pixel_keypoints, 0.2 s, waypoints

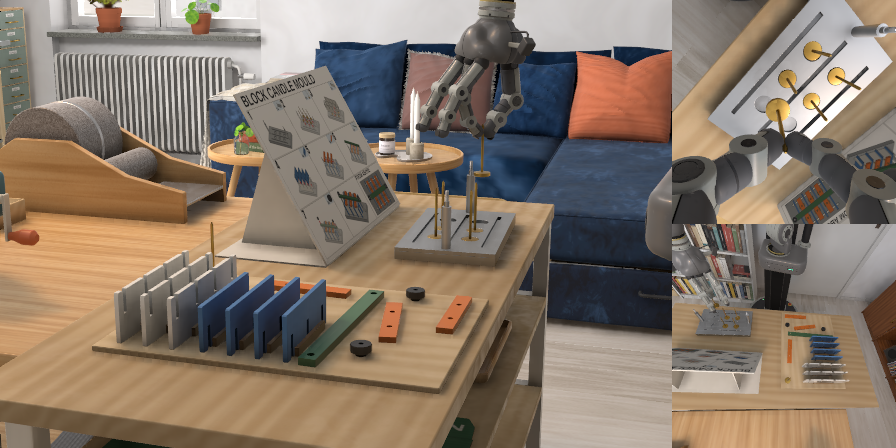R 245 -164 1746, -9 97 20, -91 1 -42, 0, tips 0 -12 175, 30 94 176, 0 10 178, -30 97 176. Camera 1264, -1 -97 -26

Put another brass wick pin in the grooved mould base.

R653282518649387518639386518t500511495i500500500m500482492r500500500
